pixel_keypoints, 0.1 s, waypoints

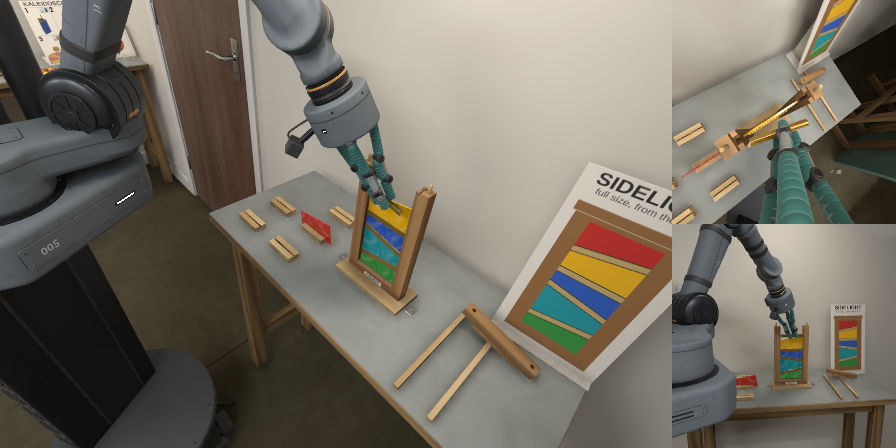R 82 -47 602, 44 71 55, 74 6 -67, 14. Base. Camera 591, 7 -77 -63

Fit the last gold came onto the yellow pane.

R526369522545455516558454523 B500500500
